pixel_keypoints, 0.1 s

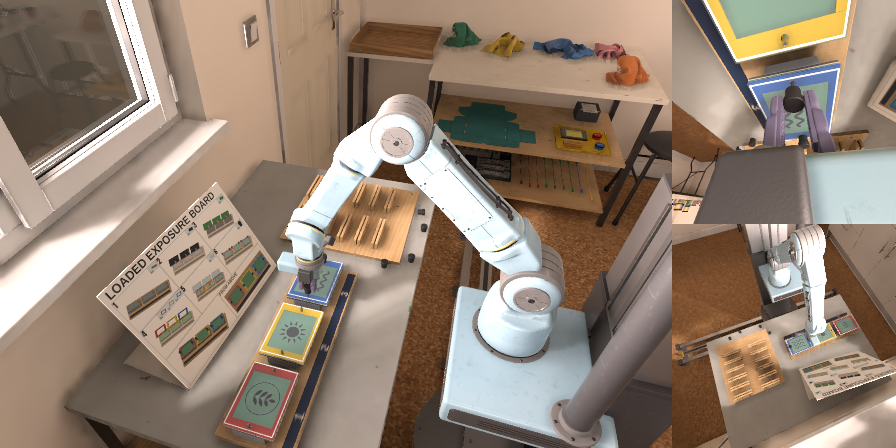R -62 156 1103, 1 76 65, -96 -18 22, 20. Base. Camera 1665, -1 -76 -65

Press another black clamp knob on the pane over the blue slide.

R472544505478596507471594503
